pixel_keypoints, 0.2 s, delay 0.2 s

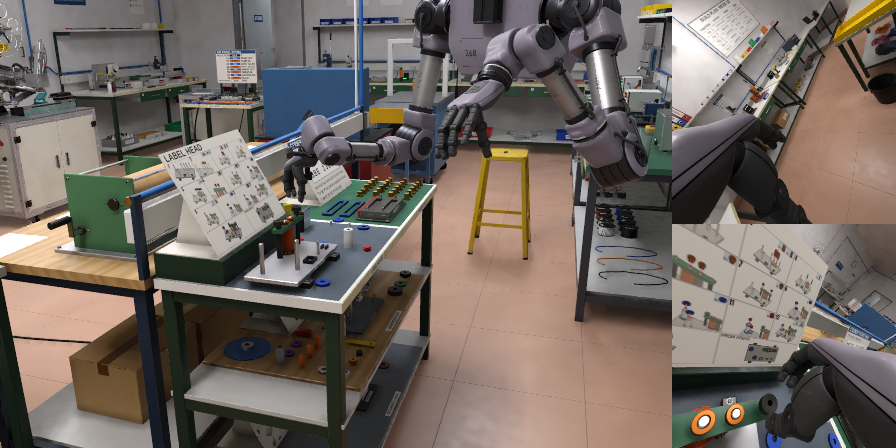R -114 -83 1760, 0 94 33, -51 -29 81, 43, tips 15 18 125, 23 75 125, 5 76 125, -11 40 66, -27 38 60. L 246 -137 1178, 1 100 9, 85 -6 53, 96, tips 15 12 123, 26 -105 124, 5 -106 125, -16 -106 122, -40 -102 103. Base. Camera 1424, -2 -95 -30

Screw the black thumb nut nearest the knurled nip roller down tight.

R459412506464476507455469503t500501500i500501500m500500500r500500500l500500500 L627296500 B500500500
